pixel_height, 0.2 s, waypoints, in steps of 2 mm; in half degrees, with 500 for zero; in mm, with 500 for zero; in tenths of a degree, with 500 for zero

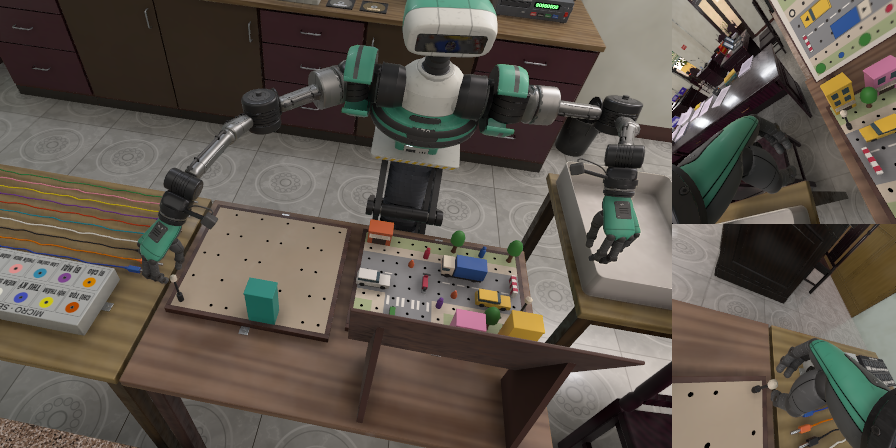R -341 850 621, 2 100 3, -64 4 -77, 27, tips 15 26 124, 24 68 125, 6 68 125, -10 40 66, -21 39 59. L 643 766 659, 0 100 0, 1 0 100, 25, tips 15 -27 124, 24 -67 125, 7 -67 125, -10 -40 66, -22 -39 60. Base. Camera 1790, 4 73 68, 100 -5 0

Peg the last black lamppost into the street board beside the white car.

R171273465500501500501t500500500i500500500m500500500r500500500l501499500 L593249512500500500501t500500500i500500500m500500500r500500500l500500500 B500500500
